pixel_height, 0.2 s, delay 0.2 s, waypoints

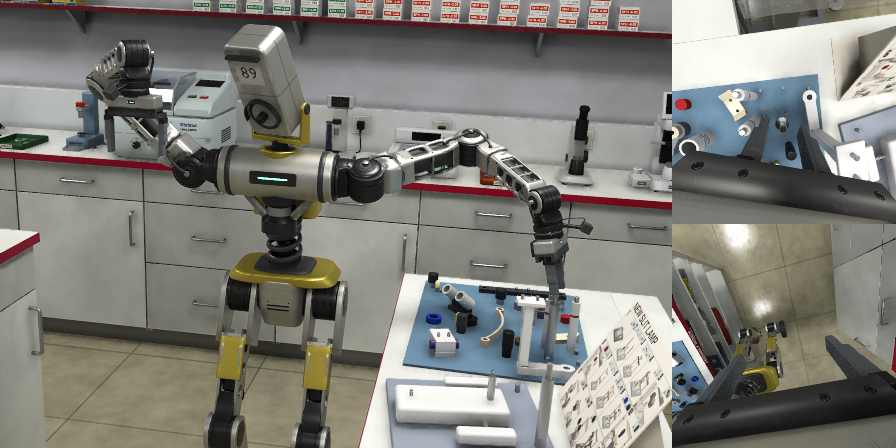R -435 363 1803, 0 100 0, -99 0 17, 110. L 546 652 1792, 22 97 -13, -52 0 -85, 39. Base. Camera 846, 1 28 96, 100 -4 0

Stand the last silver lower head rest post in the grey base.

R136147483 L555297165500500500500 B499500500
